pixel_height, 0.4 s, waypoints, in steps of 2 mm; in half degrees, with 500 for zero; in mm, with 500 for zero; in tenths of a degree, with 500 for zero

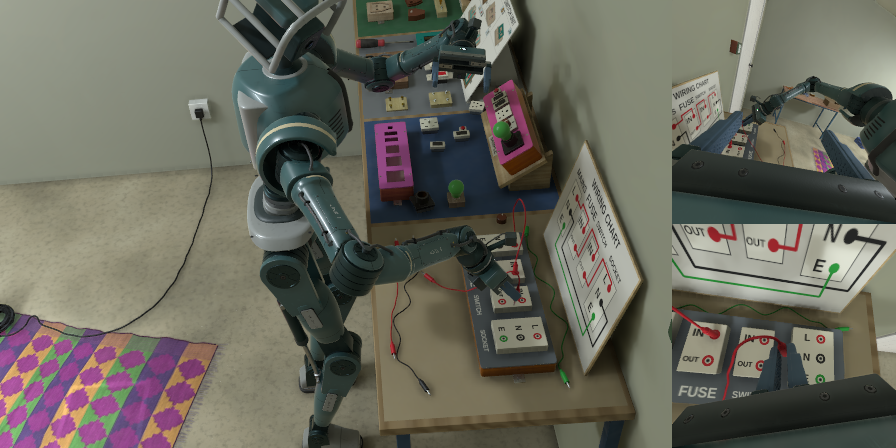R 268 1380 1221, 59 81 -2, 29 -24 -93, 10. L 195 1090 1632, -13 7 -99, -98 -14 12, 110. Base. Camera 2320, -6 68 73, 100 9 0

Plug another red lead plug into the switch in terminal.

R518287459531510475491 L460083615 B500500500
